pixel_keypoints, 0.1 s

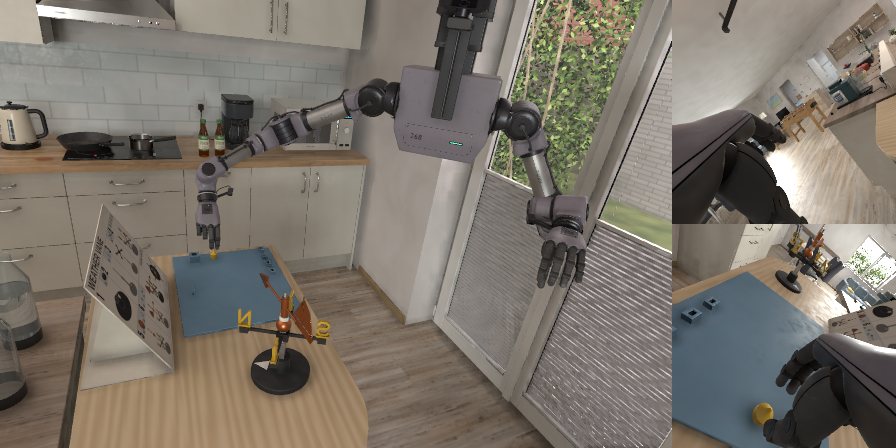R -419 62 1407, -10 90 42, 32 43 -85, 38, tips 15 21 124, 23 74 125, 5 73 125, -11 40 66, -27 38 59. L 450 123 885, -35 93 -9, 36 22 90, 96, tips 15 12 123, 26 -105 124, 5 -106 125, -16 -106 122, -40 -102 103. Base. Camera 765, 11 -90 -42

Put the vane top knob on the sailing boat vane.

R377482502377523503379535503t500500500i500500500r500500500l500500500 L722506499
